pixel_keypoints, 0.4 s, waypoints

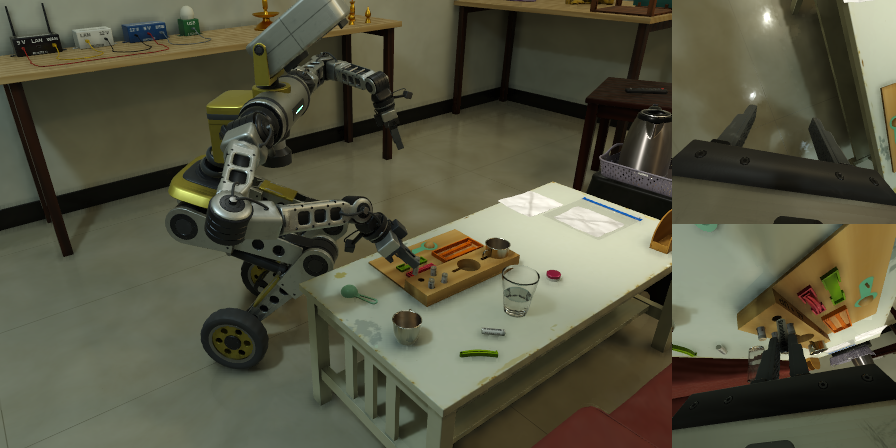R 183 87 1288, 68 57 47, -12 -54 83, 13. L 207 -272 1789, 37 85 38, 4 39 -92, 74. Base. Camera 780, -3 -88 -47

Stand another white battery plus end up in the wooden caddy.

R546516507581561504578552500 L549327500
